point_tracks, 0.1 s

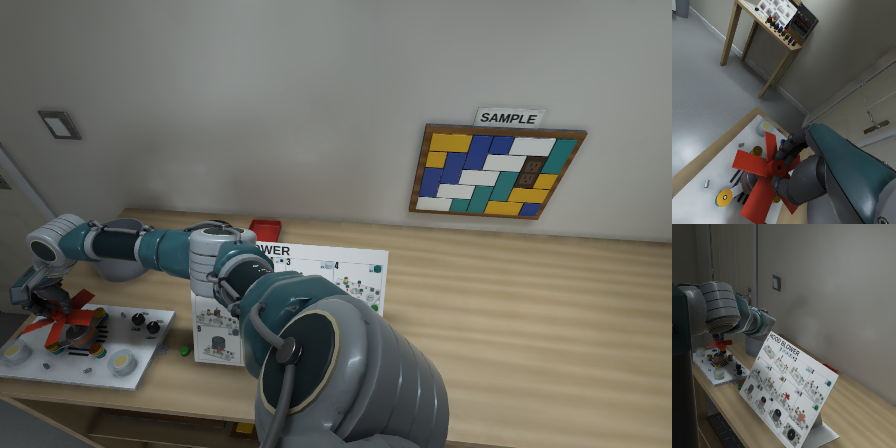R -592 181 686, -2 74 67, -100 -1 -3, 19, tips 15 30 124, 24 65 125, 7 63 124, -11 43 56, -22 42 51. Base. Head -83 43. Camera 1629, 0 -73 -68
0: (21.3, 271.8, 0.606)
1: (66.2, 307.9, 0.687)
2: (47.3, 307.9, 0.686)
3: (0.015, 0.030, 0.124)
4: (0.024, 0.065, 0.125)
5: (0.007, 0.063, 0.124)
6: (-0.011, 0.043, 0.056)
7: (-0.022, 0.042, 0.051)
base: (0.000, 0.000, 0.000)
head: (-1.449, 0.747)

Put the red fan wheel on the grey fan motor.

0: (23.9, 273.4, 0.610)
1: (64.5, 309.2, 0.691)
2: (53.2, 309.2, 0.690)
3: (0.016, 0.040, 0.122)
4: (0.023, 0.058, 0.124)
5: (0.006, 0.060, 0.123)
6: (-0.010, 0.043, 0.056)
7: (-0.021, 0.042, 0.051)
head: (-1.448, 0.747)
